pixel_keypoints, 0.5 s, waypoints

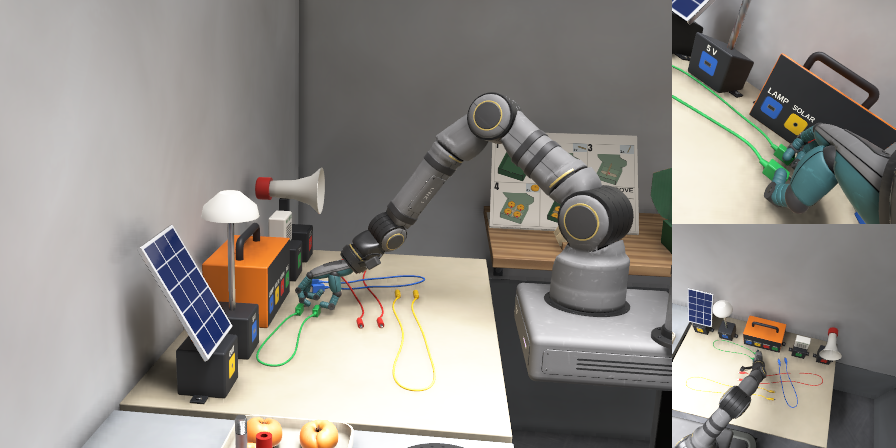R -43 173 1611, -23 97 2, -97 -23 11, 7, tips 15 26 86, 15 55 92, 5 37 63. Base. Camera 579, 1 -97 -25

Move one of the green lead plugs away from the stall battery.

R491549503487638502468631503t494488509i500501500m500500499 B500500500
